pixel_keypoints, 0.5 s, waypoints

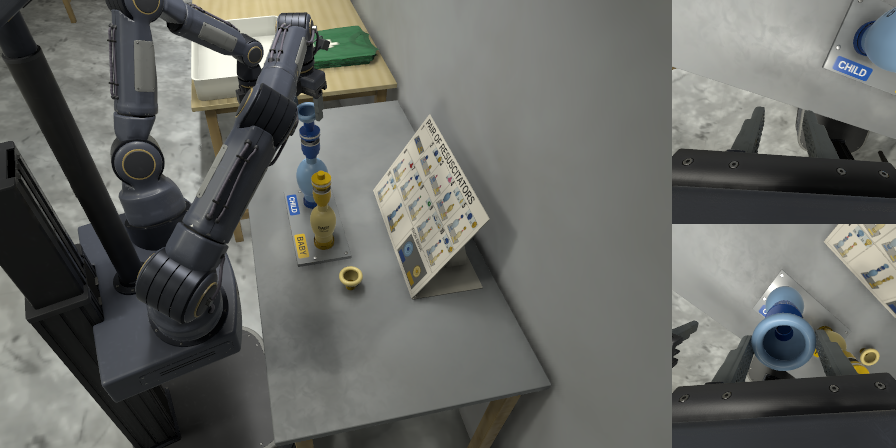R -74 -290 1243, 7 62 78, 83 40 -39, 67. L -227 -293 1411, 2 69 72, 44 64 -63, 42. Base. Camera 1749, -1 -70 -72

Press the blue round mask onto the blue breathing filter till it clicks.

R468266511461324503483337507 L416293500425357500418340500 B500500500
